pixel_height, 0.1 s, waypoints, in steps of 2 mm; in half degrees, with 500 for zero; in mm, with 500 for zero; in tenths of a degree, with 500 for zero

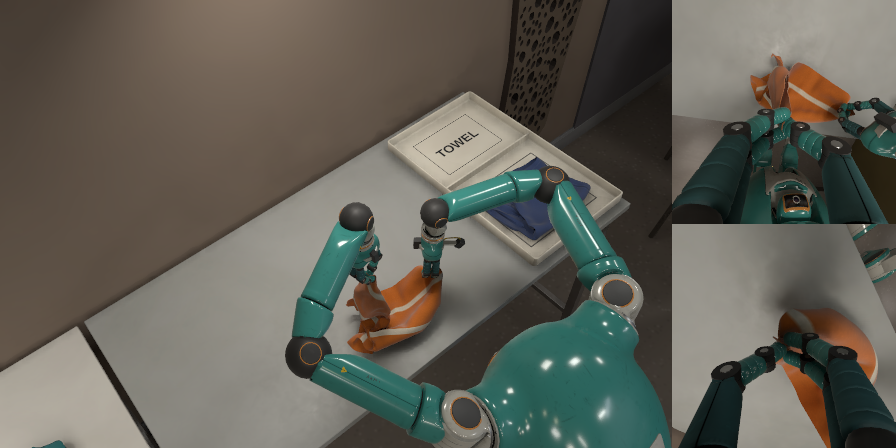R 145 1450 1024, -3 100 1, 1 1 -100, 0, tips 0 -5 143, 12 7 144, -12 6 144. L -15 1297 907, 8 99 8, 67 -11 73, 0, tips 0 3 144, 12 -1 147, -12 -1 146. Base. Camera 2367, -6 77 63, 100 7 0

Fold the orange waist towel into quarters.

R429263466500496501500t500514492i500488495m500489495 L367273536502509501501t500476484i500523487m500521487 B500500500
